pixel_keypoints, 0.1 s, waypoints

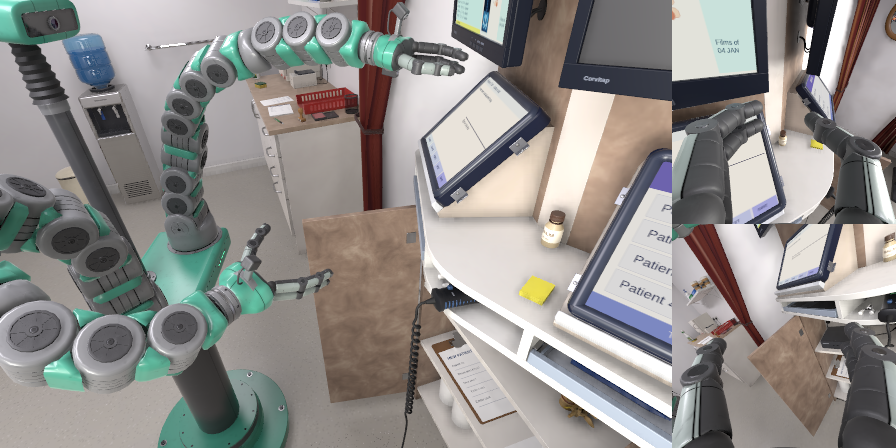R -78 54 669, 59 -43 69, 76 57 -29, 126, tips 0 -75 146, 12 74 147, -12 74 147. L 208 -283 665, 84 38 -38, -53 50 -68, 46, tips 0 32 145, 12 -31 146, -12 -31 146. Camera 878, -8 -83 -55

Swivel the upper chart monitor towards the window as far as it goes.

R406598500 L554244503607270498621258503t500500500i500500500m500500500
